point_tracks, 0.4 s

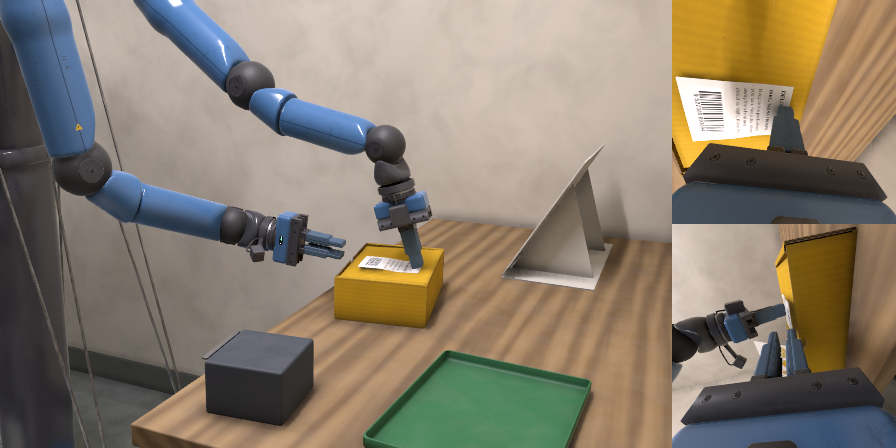R 3 47 1338, 95 20 -23, -14 96 26, 12. L 151 68 1298, 27 95 14, 92 -22 -31, 0. Base. Camera 454, 1 -97 -23
0: (278.6, 235.0, 1.365)
1: (337.8, 239.7, 1.333)
2: (335.5, 255.5, 1.342)
10: (398.8, 198.3, 1.282)
11: (420.6, 258.4, 1.295)
12: (410.4, 260.6, 1.302)
base: (0.000, 0.000, 0.000)

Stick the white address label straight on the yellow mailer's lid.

0: (280.5, 249.7, 1.371)
1: (338.7, 261.4, 1.342)
2: (336.7, 270.9, 1.348)
10: (398.5, 200.8, 1.283)
11: (420.2, 260.9, 1.297)
12: (409.9, 263.0, 1.304)
